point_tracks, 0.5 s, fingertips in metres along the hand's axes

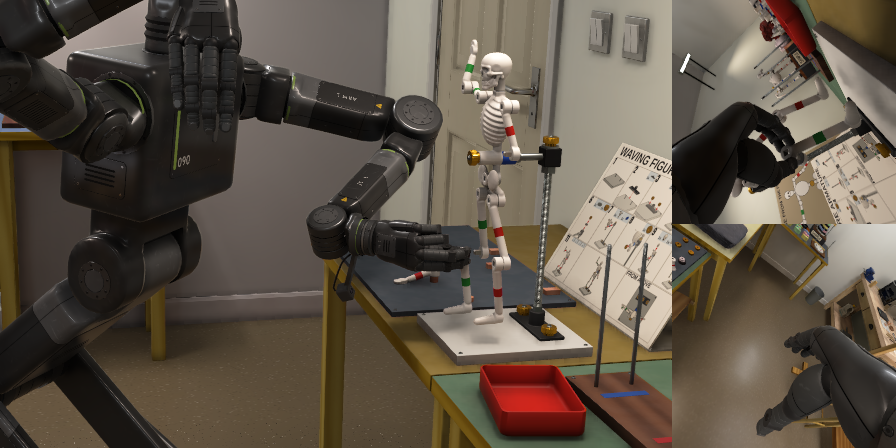R -129 -125 1213, -3 97 26, 9 26 -96, 96, tips 15 -12 123, 21 106 124, 4 106 125, -13 107 122, -28 104 102. L 201 48 1767, 98 -3 21, -21 -23 95, 13, tips 16 -33 124, 24 -61 125, 7 -61 125, -10 -43 56, -22 -41 51. Base. Camera 617, 3 -97 -25
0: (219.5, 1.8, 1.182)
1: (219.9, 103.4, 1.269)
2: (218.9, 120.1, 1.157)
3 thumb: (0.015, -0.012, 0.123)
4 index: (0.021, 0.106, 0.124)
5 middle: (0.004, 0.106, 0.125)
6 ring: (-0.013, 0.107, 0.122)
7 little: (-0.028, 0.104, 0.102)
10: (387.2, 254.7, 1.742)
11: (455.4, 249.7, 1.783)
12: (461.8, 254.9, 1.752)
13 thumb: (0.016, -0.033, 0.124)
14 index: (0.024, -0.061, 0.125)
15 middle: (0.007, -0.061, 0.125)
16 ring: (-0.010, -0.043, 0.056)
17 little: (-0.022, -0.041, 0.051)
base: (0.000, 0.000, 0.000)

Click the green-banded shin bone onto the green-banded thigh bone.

0: (219.4, 1.6, 1.183)
1: (219.8, 103.4, 1.269)
2: (218.8, 119.8, 1.158)
10: (388.9, 254.7, 1.745)
11: (458.4, 250.3, 1.779)
12: (462.4, 253.5, 1.759)
13 thumb: (0.017, -0.050, 0.119)
14 index: (0.022, -0.053, 0.123)
15 middle: (0.006, -0.053, 0.122)
17 little: (-0.021, -0.041, 0.051)
